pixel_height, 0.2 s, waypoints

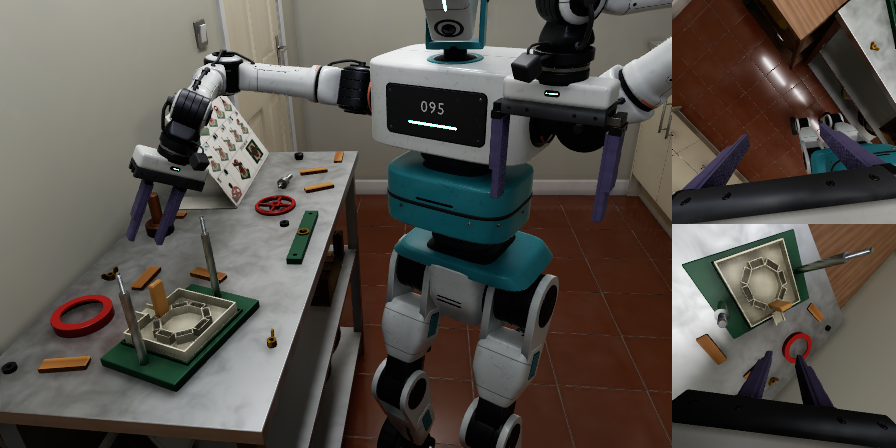R -396 476 915, -47 87 -15, -74 -48 -47, 43. L 266 337 682, 0 100 0, -78 0 63, 128. Base. Camera 641, -3 46 89, 100 7 0

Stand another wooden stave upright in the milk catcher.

R143230154471514487502 L545198304500500500500 B500500500
